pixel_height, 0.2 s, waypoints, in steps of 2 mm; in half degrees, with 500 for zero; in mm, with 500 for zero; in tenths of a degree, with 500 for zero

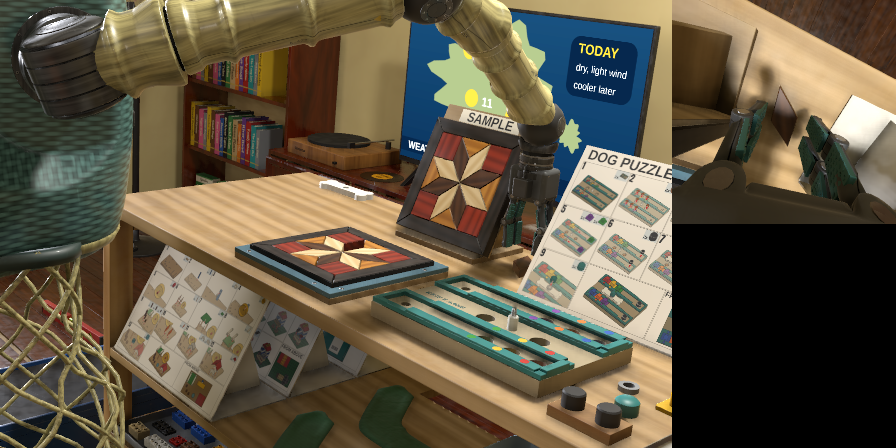R 404 525 1755, 0 100 -1, 72 -1 -69, 54. Base. Camera 1486, 2 28 96, 100 -7 0

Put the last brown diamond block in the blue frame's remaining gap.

R526243478500499500500 B500500500
